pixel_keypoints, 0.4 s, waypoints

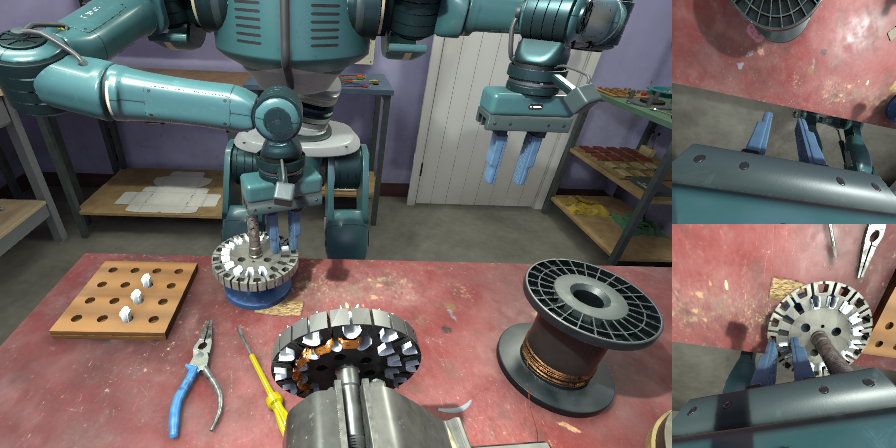R -84 30 609, -4 84 53, -92 18 -35, 20. L 251 -73 560, -3 84 54, -100 -3 -2, 33. Base. Camera 432, 4 -84 -53

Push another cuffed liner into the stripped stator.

R427391525443493512420492531 L692301500 B500500500
